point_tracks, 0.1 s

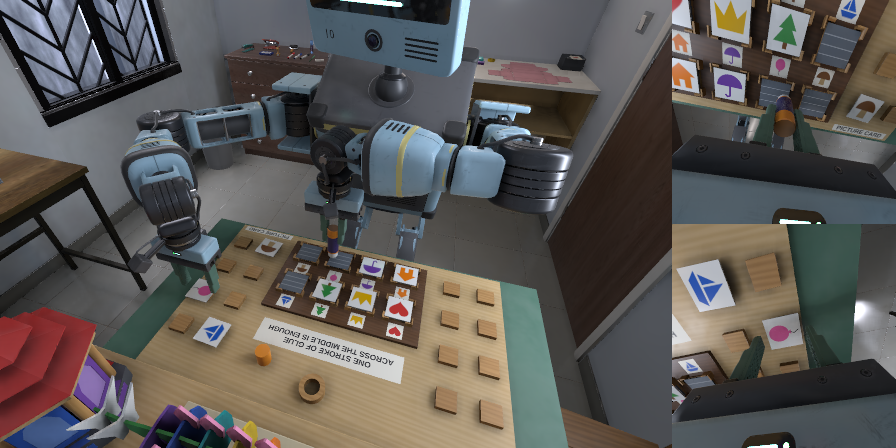R -282 120 678, -2 77 64, -96 -20 21, 58. L -6 27 724, -2 77 64, -96 -20 21, 24. Base. Camera 1434, 2 -77 -64
0: (182.3, 238.5, 0.601)
1: (215.3, 285.8, 0.670)
2: (182.4, 276.8, 0.686)
10: (333.4, 189.7, 0.647)
11: (323.0, 233.0, 0.728)
12: (341.9, 237.2, 0.719)
base: (0.000, 0.000, 0.000)

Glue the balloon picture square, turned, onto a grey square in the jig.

0: (184.0, 242.9, 0.608)
1: (216.4, 289.2, 0.677)
2: (183.8, 280.3, 0.693)
10: (333.4, 192.9, 0.652)
11: (324.8, 235.9, 0.732)
12: (340.0, 239.3, 0.725)
